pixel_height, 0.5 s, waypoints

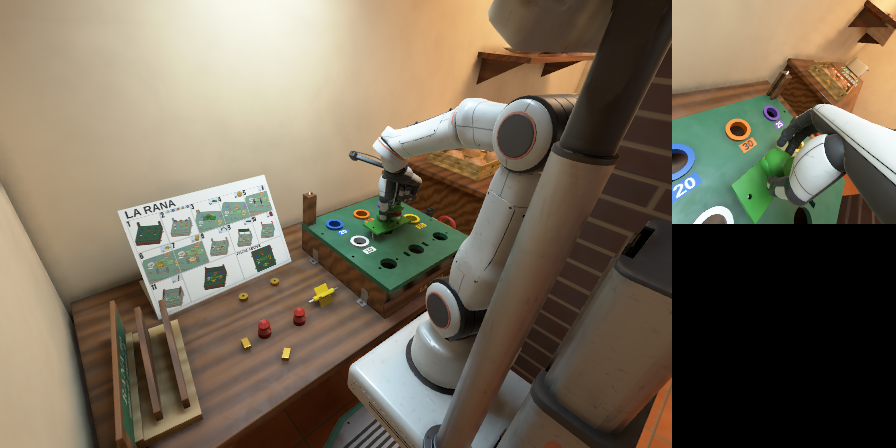R 198 521 951, -1 100 1, 46 0 89, 53, tips 22 27 177, 34 106 178, 9 97 178, -15 61 79, -31 60 72. Base. Camera 705, 3 52 85, 100 -5 0

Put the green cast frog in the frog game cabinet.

R387210183499500500485t504533492i498483497m499484494r500500500l501500501 B500500500
